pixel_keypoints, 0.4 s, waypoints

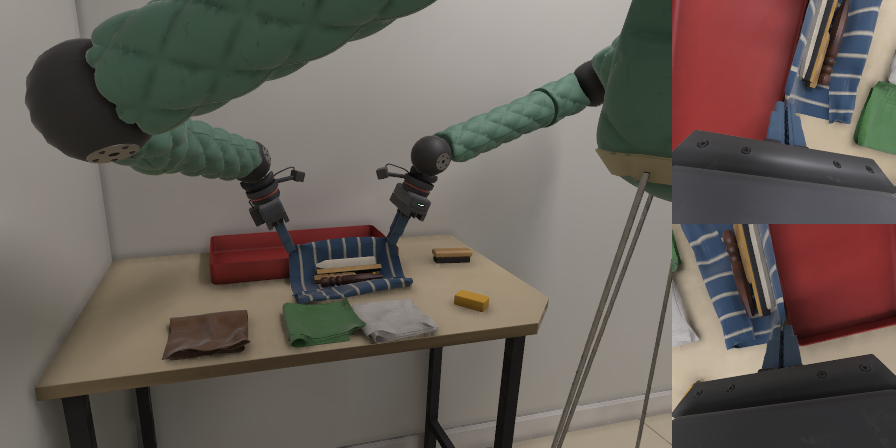R 131 34 1090, -38 89 26, -22 -35 91, 3. L -104 48 1045, 35 84 40, 26 32 -91, 2. Base. Camera 417, 0 -96 -28

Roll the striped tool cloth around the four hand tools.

R579452481557523490555519484 L431463480453533490453530484 B500500500
